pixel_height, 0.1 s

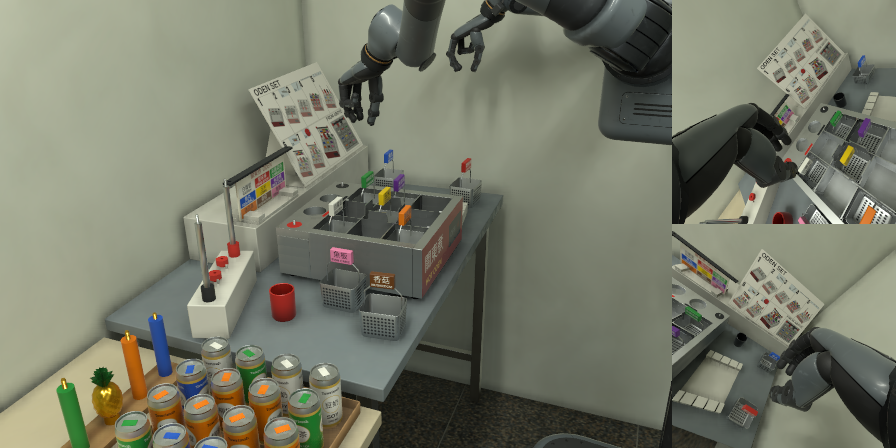R 326 326 1732, 1 100 1, -87 0 50, 27, tips 17 25 124, 25 68 124, 6 69 125, -13 40 66. L 42 354 1370, 0 100 3, 64 2 -76, 27, tips 17 -25 123, 25 -68 125, 6 -69 124, -13 -40 67. Base. Camera 741, -2 40 91, 100 5 0

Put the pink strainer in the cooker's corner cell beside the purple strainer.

R464065414500500500500t500500500i500500500m500501500r500500500 L358132357499524500499t500500500i500500500m500501500r500500499 B500500500
